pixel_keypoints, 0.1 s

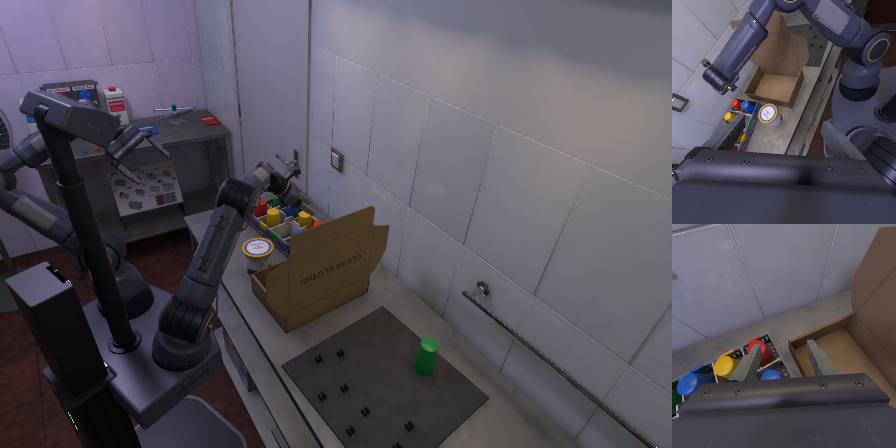R -96 -62 1545, 67 47 57, 27 56 -78, 64. L -557 -172 1275, 70 66 26, -54 73 -42, 110. Base. Camera 1982, 6 -82 -57

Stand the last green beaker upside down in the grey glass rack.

R454434471476453470481472468 L283371500 B500500500
